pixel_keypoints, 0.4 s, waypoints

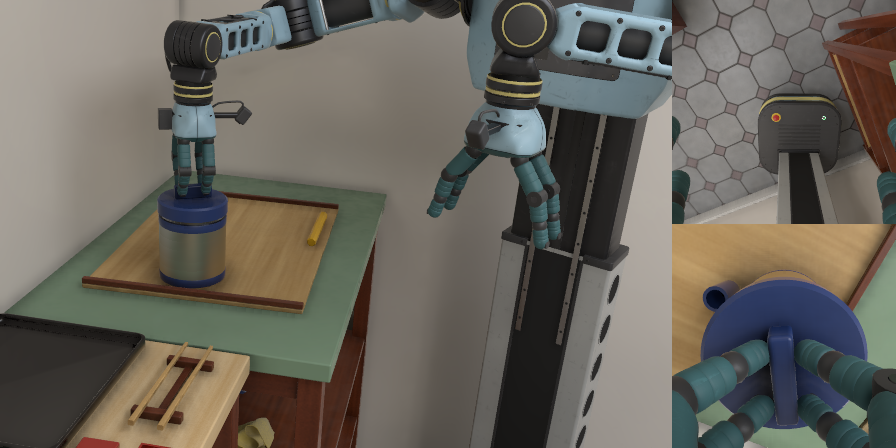R -229 -64 1236, -7 93 36, 32 36 -87, 12, tips 18 -15 131, 19 13 131, -19 15 131, -19 -14 131. L 182 -8 892, -7 93 36, -81 -26 52, 112, tips 19 66 131, 19 -66 131, -19 -66 131, -19 66 131. Base. Camera 1435, 7 -93 -36

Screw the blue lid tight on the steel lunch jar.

R357332501361439496353444506t500531482i500460472m500457469r500541470 L671337500 B500500500
